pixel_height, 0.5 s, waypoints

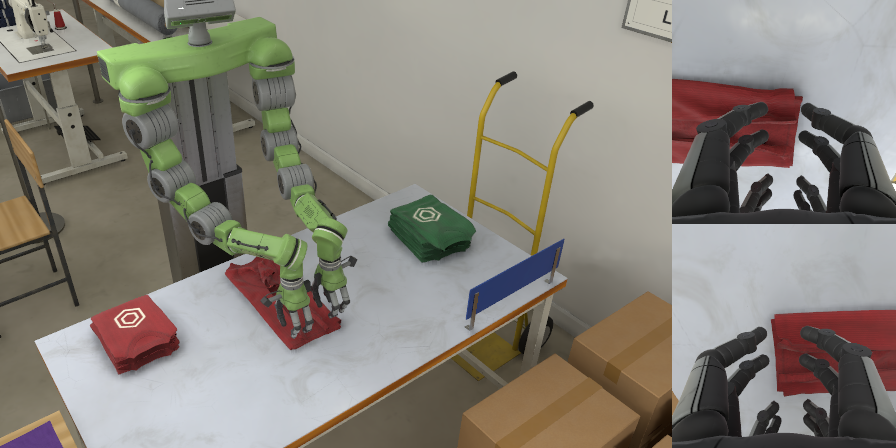R -121 1250 1323, 0 100 0, -55 0 83, 37, tips 19 -26 147, 18 26 147, -18 26 146, -18 -26 147. L -23 1248 1400, 0 100 1, 60 1 -80, 36, tips 19 26 147, 18 -26 147, -18 -26 146, -18 26 146. Base. Camera 1322, 0 57 82, 100 1 0

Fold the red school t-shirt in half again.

R294324073500497500499t500500500i500500500m500500500r500500500 L331307072499501500499t500500500i500500500m500500500r500500500 B500500500
